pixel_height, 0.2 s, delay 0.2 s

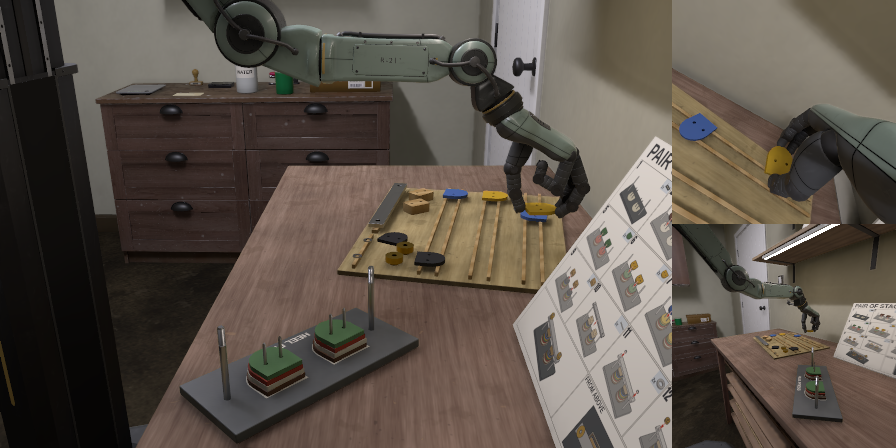R 330 356 1023, 0 100 0, 97 0 -24, 45, tips 19 24 148, 31 88 150, 8 87 149, -13 52 67. Base. Camera 452, -1 35 94, 100 2 0

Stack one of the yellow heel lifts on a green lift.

R540198104500500500485t501509499i499495499m500496499r500500500 B500500500
